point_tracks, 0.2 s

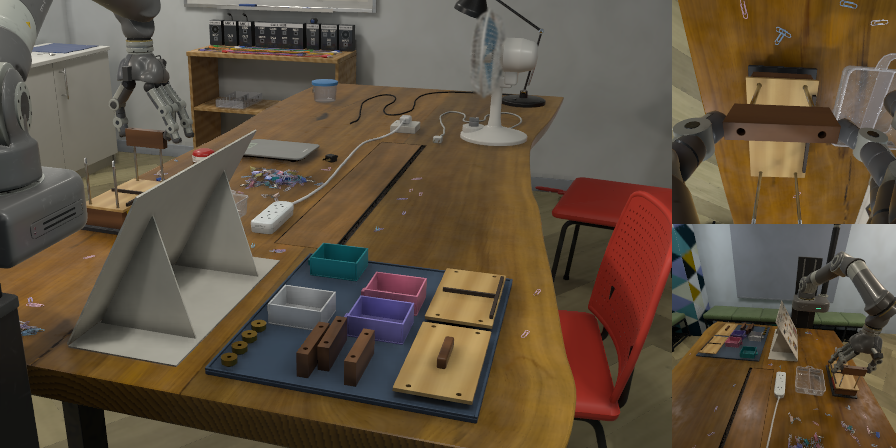R -439 -219 1786, 0 94 33, 94 11 -32, 94, tips 0 -62 176, 30 94 176, 0 56 178, -30 96 176. Base. Camera 609, 0 -94 -35
0: (141.2, 76.3, 1.747)
1: (124.4, 126.7, 1.804)
2: (167.0, 130.2, 1.768)
3: (0.000, -0.062, 0.176)
4: (0.030, 0.094, 0.176)
5: (0.000, 0.056, 0.178)
6: (-0.030, 0.096, 0.176)
base: (0.000, 0.000, 0.000)

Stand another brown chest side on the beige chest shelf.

0: (141.7, 83.1, 1.751)
1: (127.6, 133.4, 1.807)
2: (164.5, 136.5, 1.775)
3: (0.000, -0.048, 0.176)
5: (0.000, 0.036, 0.176)
